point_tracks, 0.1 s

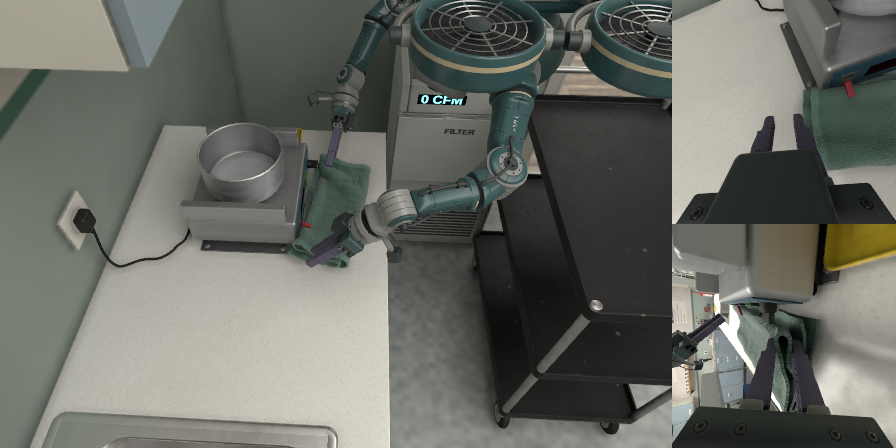R -16 -153 1203, -23 97 -12, 6 14 99, 18. L -43 64 976, -65 40 65, 27 -68 69, 24. Camera 1796, 0 -62 -79
0: (339.8, 117.3, 1.218)
1: (328.2, 160.2, 1.185)
2: (329.3, 164.2, 1.222)
10: (353.7, 231.7, 0.898)
11: (317.1, 246.9, 0.991)
12: (310.7, 262.5, 0.961)

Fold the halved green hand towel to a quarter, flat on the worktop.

0: (340.0, 116.7, 1.220)
1: (328.4, 159.5, 1.186)
2: (329.5, 163.5, 1.224)
10: (353.8, 231.7, 0.898)
11: (317.2, 247.0, 0.991)
12: (310.8, 262.5, 0.961)
